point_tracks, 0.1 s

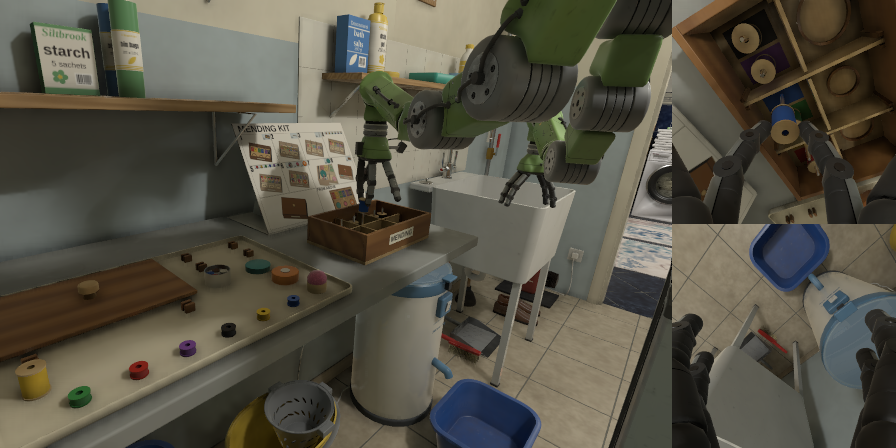R 602 -71 1195, -5 95 30, -100 -2 -9, 126, tips 18 -74 147, 18 74 147, -18 74 147, -18 -74 147. L 90 -72 977, -4 96 27, 35 26 -90, 126, tips 18 103 128, 18 -105 127, -18 -18 155, -18 21 155. Base. Camera 331, 5 -95 -31
0: (534.1, 162.6, 1.159)
1: (548.0, 201.3, 1.202)
2: (504.0, 200.0, 1.189)
3: (0.018, -0.074, 0.147)
4: (0.018, 0.074, 0.147)
5: (-0.018, 0.074, 0.147)
6: (-0.018, -0.074, 0.147)
10: (373.0, 147.7, 0.945)
11: (383.0, 201.0, 0.911)
12: (358.4, 189.8, 1.042)
13: (0.018, 0.103, 0.128)
14: (0.018, -0.105, 0.127)
15: (-0.018, -0.018, 0.155)
16: (-0.018, 0.021, 0.155)
base: (0.000, 0.000, 0.000)

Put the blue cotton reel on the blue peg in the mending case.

0: (534.2, 162.5, 1.159)
1: (548.1, 201.3, 1.201)
2: (504.1, 199.9, 1.188)
10: (373.1, 149.5, 0.946)
11: (383.1, 202.8, 0.912)
12: (358.4, 191.5, 1.043)
14: (0.018, -0.106, 0.126)
15: (-0.018, -0.017, 0.154)
16: (-0.018, 0.019, 0.155)
